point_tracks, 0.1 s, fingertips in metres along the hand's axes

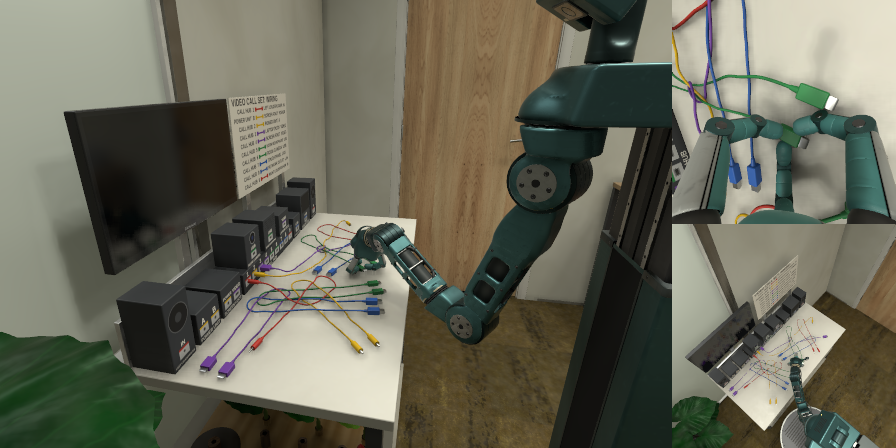R 73 131 1158, -17 64 75, 31 76 -57, 17, tips 0 -10 137, 18 10 136, -17 10 137. Base. Camera 535, -1 -94 -35
0: (367.7, 242.2, 1.067)
1: (356.6, 260.7, 1.168)
2: (360.8, 270.6, 1.147)
3 thumb: (0.000, -0.010, 0.137)
4 index: (0.018, 0.010, 0.136)
5 middle: (-0.017, 0.010, 0.137)
base: (0.000, 0.000, 0.000)

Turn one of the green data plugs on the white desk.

0: (367.8, 242.0, 1.066)
1: (357.7, 262.8, 1.162)
2: (360.0, 268.2, 1.151)
3 thumb: (0.000, -0.009, 0.135)
4 index: (0.013, 0.007, 0.133)
5 middle: (-0.013, 0.007, 0.134)
